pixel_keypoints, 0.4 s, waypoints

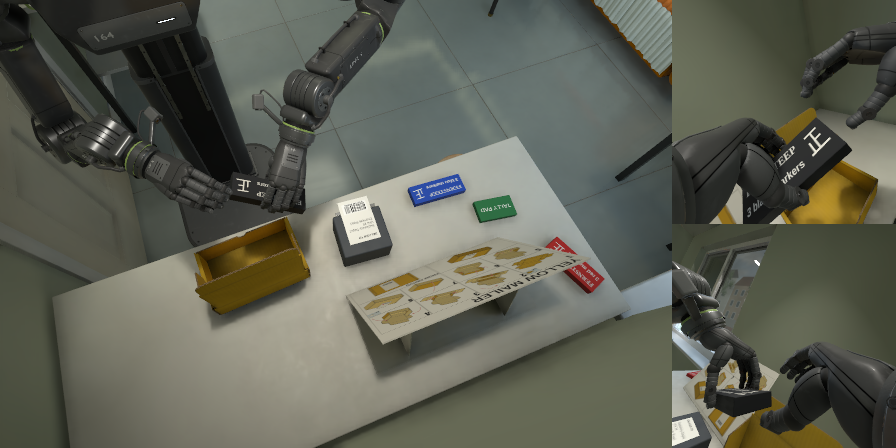R -206 -62 715, 72 35 60, 53 28 -80, 52, tips 13 7 105, 18 72 105, 4 72 105, -10 72 102, -24 74 92. L -130 -56 769, -44 50 74, -5 -84 54, 46, tips 13 -5 105, 18 -64 105, 4 -64 105, -10 -64 102, -24 -62 92. Base. Camera 1740, 0 -39 -92

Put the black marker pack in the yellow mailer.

R316400500377440500389453500t500500500i500501500m500500500r500500500 L453395501432439495430471506t500480498i500511498m500506499r500502500l501500500 B500428500
